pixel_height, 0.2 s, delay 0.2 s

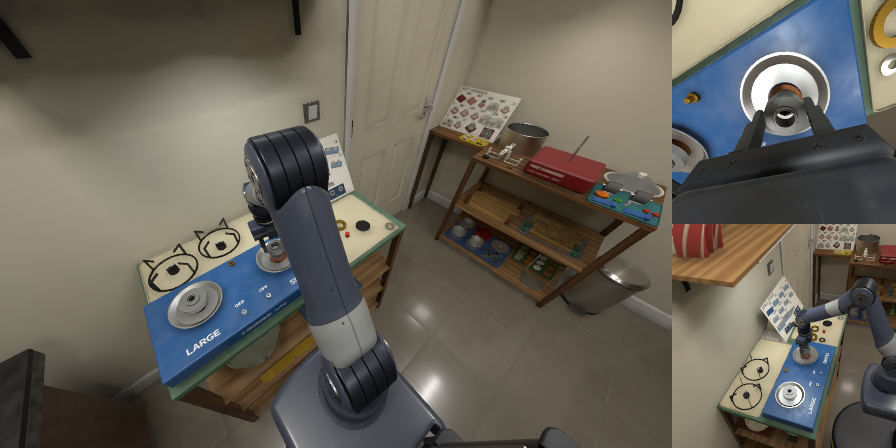R -212 597 495, 0 100 0, 86 0 52, 56. Base. Camera 729, 0 71 71, 100 0 0

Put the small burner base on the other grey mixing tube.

R274246121500500500489 B500500500
